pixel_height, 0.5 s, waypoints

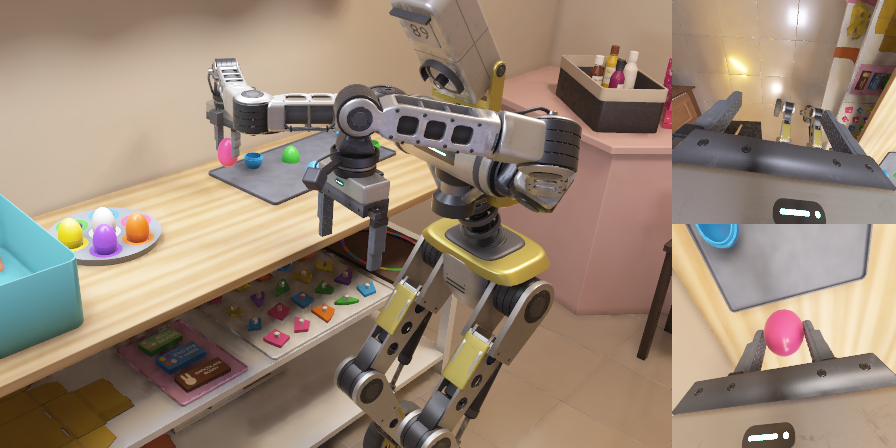R -246 765 1860, 1 100 0, 74 0 -68, 51. L 46 554 997, 0 100 0, -59 0 81, 110. Base. Camera 882, 2 46 89, 100 -5 0

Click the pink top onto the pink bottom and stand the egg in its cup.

R160166105500453501491 L348243328 B500500500
